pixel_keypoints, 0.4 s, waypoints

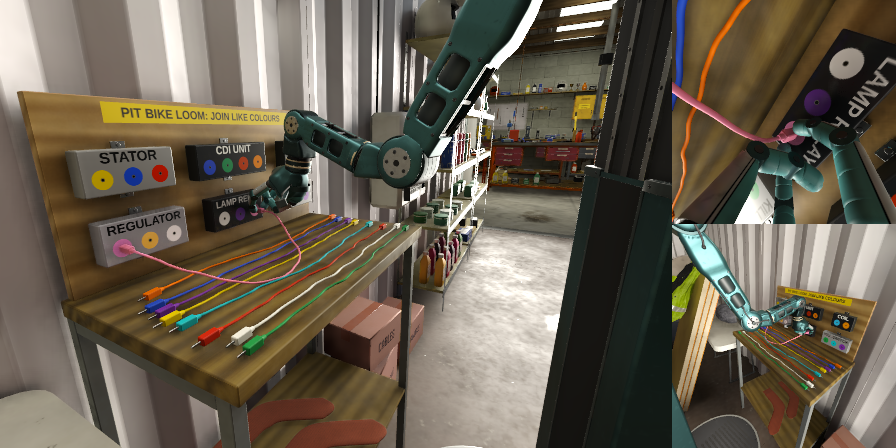R -187 -35 850, -67 54 52, -58 -81 9, 31, tips 0 30 106, 18 10 152, -18 11 152. Base. Camera 267, -2 -96 -27

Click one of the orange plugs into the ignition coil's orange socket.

R456433492433486493423465492t500500501i500499500m501499501 B500500500
